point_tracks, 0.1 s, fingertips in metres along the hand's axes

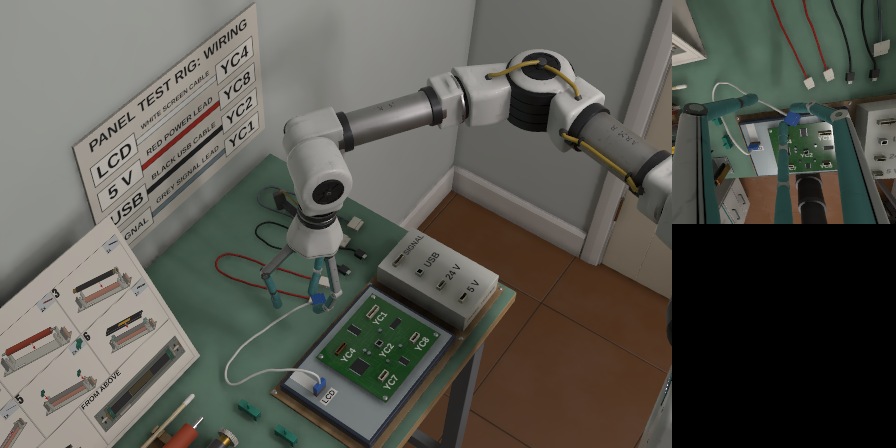R -43 121 1628, -7 66 75, 97 -13 20, 46, tips 0 -51 199, 16 8 202, -17 8 202. Base. Camera 1437, 0 -63 -78
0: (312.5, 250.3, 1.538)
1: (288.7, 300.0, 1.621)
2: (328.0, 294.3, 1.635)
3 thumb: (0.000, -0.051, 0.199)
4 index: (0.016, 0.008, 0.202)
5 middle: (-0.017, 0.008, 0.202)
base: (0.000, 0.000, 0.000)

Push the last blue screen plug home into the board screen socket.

0: (318.1, 258.5, 1.528)
1: (299.4, 304.1, 1.618)
2: (330.8, 304.8, 1.621)
3 thumb: (0.000, -0.052, 0.200)
4 index: (0.009, 0.006, 0.200)
5 middle: (-0.011, 0.007, 0.200)
